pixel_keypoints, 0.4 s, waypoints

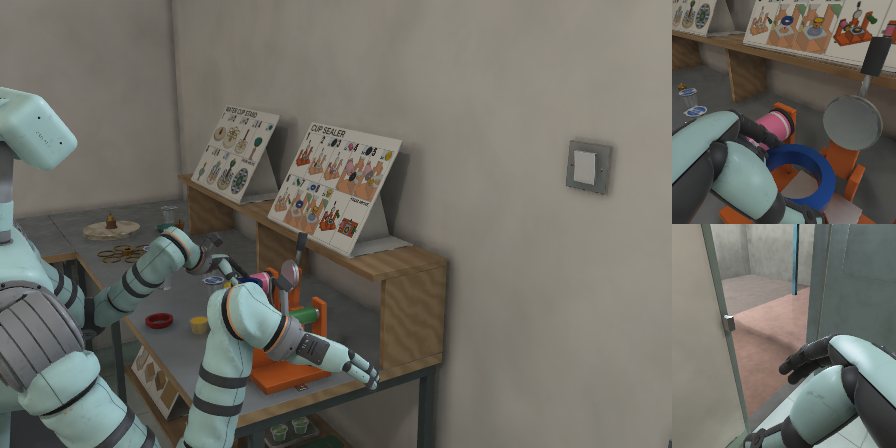R 25 222 984, 43 54 72, 79 16 -59, 62, tips 12 2 104, 17 76 106, 3 76 106. L -205 133 1481, 72 66 22, 4 27 -96, 44, tips 12 -2 105, 12 -81 106, 5 -38 52. Base. Camera 731, 0 -96 -27

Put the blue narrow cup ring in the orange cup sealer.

R479671499493708501539733498t500500500i500500500m500500500 L380569515418626519420614509t502487500i501514501m500500500
